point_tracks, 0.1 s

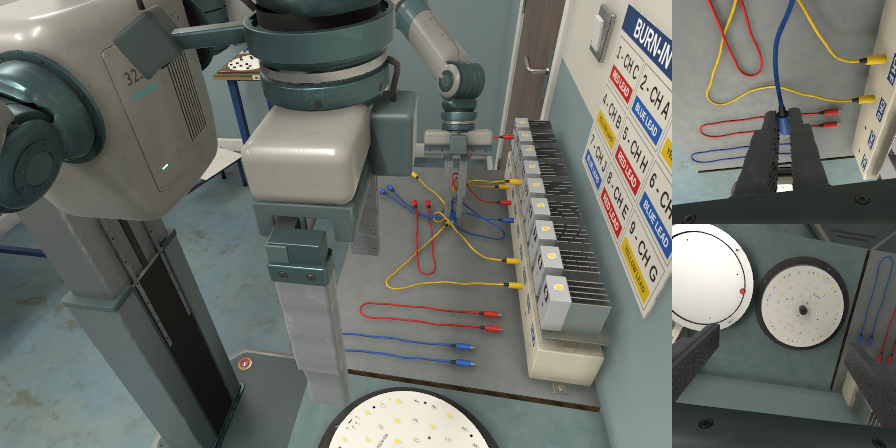R 11 59 322, 9 78 62, 21 -63 75, 128. L 245 -27 902, 1 97 26, 98 4 -20, 11. Base. Camera 720, -9 -78 -62
0: (334.0, 163.0, 0.247)
1: (326.7, 392.5, 0.267)
2: (365.0, 237.0, 0.378)
10: (455.5, 152.3, 0.871)
11: (459.6, 210.2, 0.899)
12: (444.3, 209.7, 0.905)
base: (0.000, 0.000, 0.000)

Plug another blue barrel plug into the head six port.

0: (333.9, 162.5, 0.247)
1: (326.5, 392.4, 0.266)
2: (364.9, 236.8, 0.377)
10: (465.5, 152.1, 0.854)
11: (475.9, 209.0, 0.886)
12: (466.8, 211.1, 0.883)
